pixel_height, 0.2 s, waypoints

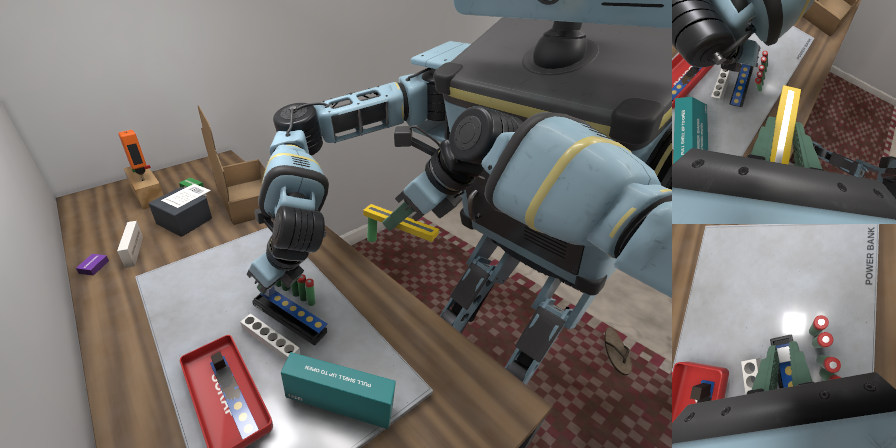R -154 518 535, -40 86 30, 61 1 79, 16. L 94 350 516, -46 82 35, 62 1 79, 24. Base. Camera 591, -2 57 82, 100 3 0

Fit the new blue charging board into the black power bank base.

R266283071492500501490 L395217242500500500490 B500500500
